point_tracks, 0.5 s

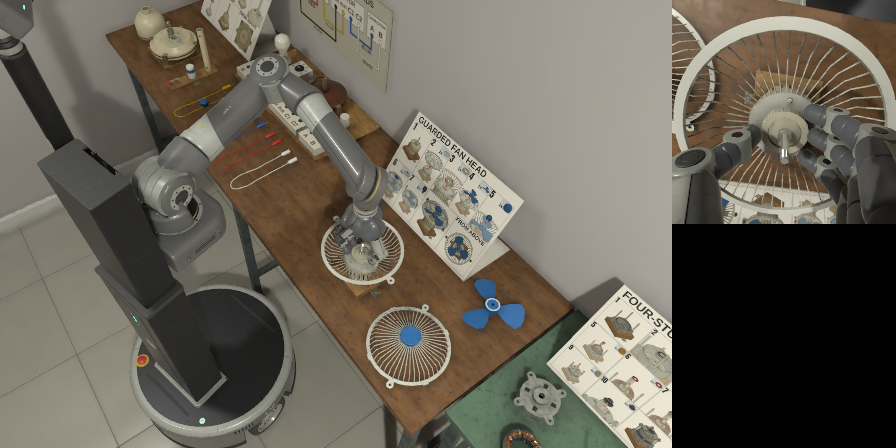R 73 70 1511, 0 60 80, -67 -60 45, 52, tips 0 -37 176, 30 31 178, 0 38 179, -30 30 177. Base. Camera 1388, 0 -60 -80
0: (363.4, 222.1, 1.415)
1: (370.9, 256.8, 1.494)
2: (352.7, 240.5, 1.527)
3: (0.000, -0.037, 0.176)
4: (0.030, 0.031, 0.178)
5: (0.000, 0.038, 0.179)
6: (-0.030, 0.030, 0.177)
base: (0.000, 0.000, 0.000)

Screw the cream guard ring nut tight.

0: (363.5, 222.4, 1.415)
1: (371.5, 257.6, 1.494)
2: (352.1, 239.9, 1.529)
3: (0.000, -0.041, 0.176)
4: (0.030, 0.033, 0.177)
5: (0.000, 0.042, 0.179)
6: (-0.030, 0.032, 0.177)
